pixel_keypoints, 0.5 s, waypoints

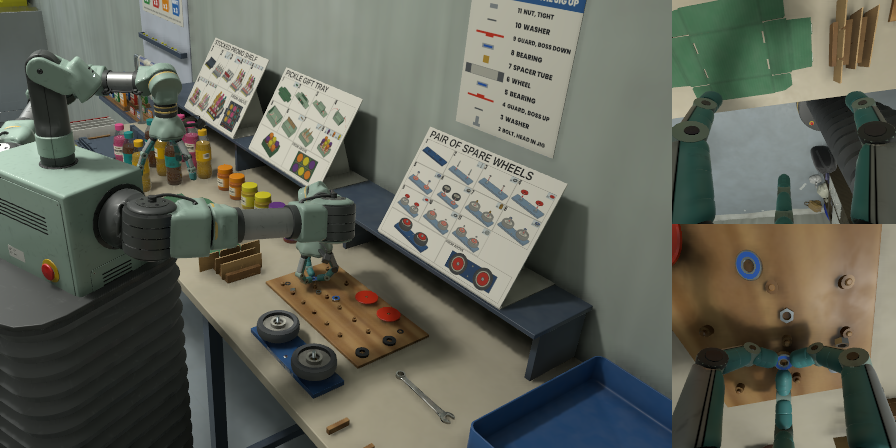R -60 149 1694, -4 89 46, -99 -11 12, 16, tips 0 -16 132, 14 8 132, -14 8 132. L -449 -152 1722, -4 89 46, 84 28 -46, 142, tips 0 82 147, 71 -41 147, -71 -41 147. Base. Camera 923, 4 -89 -46

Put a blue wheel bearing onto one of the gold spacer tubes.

R474504464476566466468564465t500506496i492495494m509496494 L331352500 B500500500
